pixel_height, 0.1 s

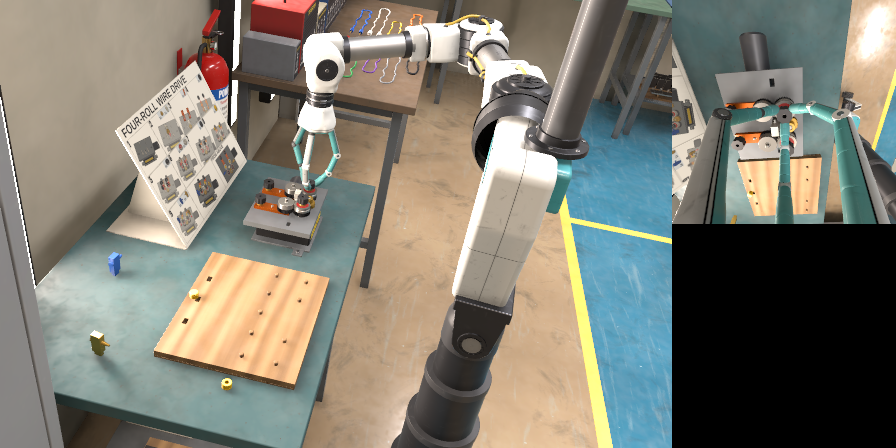R 38 798 1306, 0 100 -1, 70 0 -71, 18, tips 0 -15 199, 14 7 199, -13 9 199. Camera 918, 7 57 82, 99 -12 0

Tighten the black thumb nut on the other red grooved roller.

R309181121500526500485t500516495i477493492m519486492
